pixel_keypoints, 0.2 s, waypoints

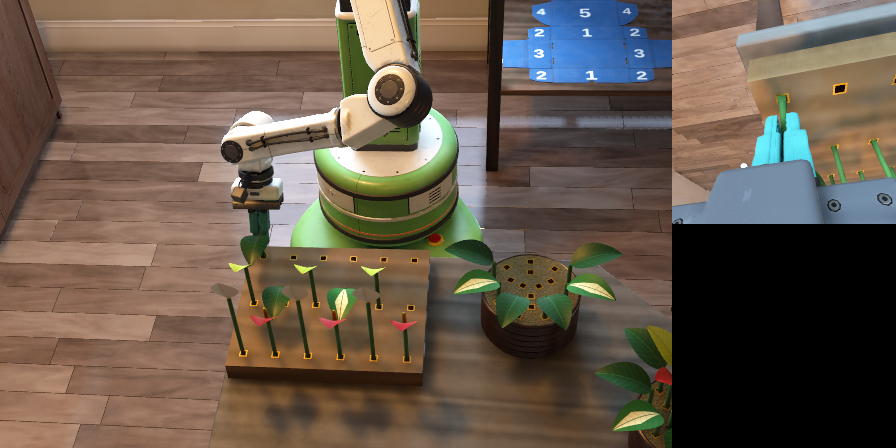R -152 28 2116, 4 91 42, 99 2 -13, 7. Base. Camera 2351, -8 -70 -71

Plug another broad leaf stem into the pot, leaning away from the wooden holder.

R420425491418507491428507492 B500500500
